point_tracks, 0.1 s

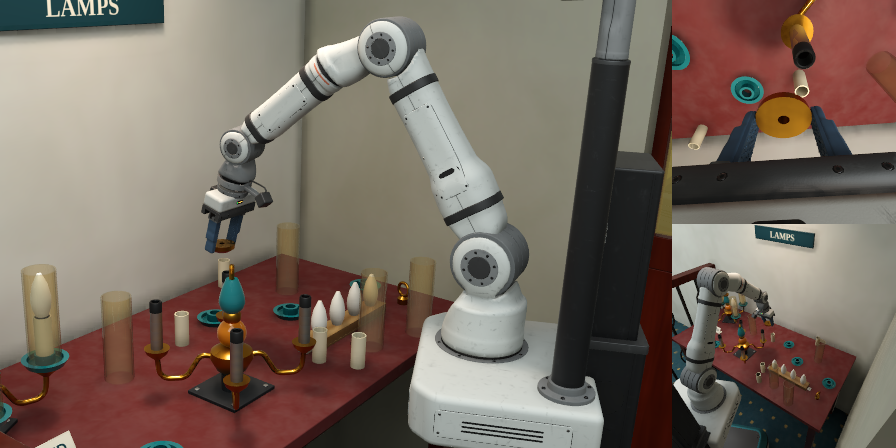R -238 38 1719, -25 87 43, -57 23 -79, 53. Camera 809, 4 -95 -30
0: (231.3, 190.0, 1.667)
1: (231.9, 237.1, 1.748)
2: (208.0, 245.8, 1.690)

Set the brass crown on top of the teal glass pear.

0: (233.8, 183.4, 1.614)
1: (233.1, 232.5, 1.693)
2: (210.5, 240.9, 1.638)
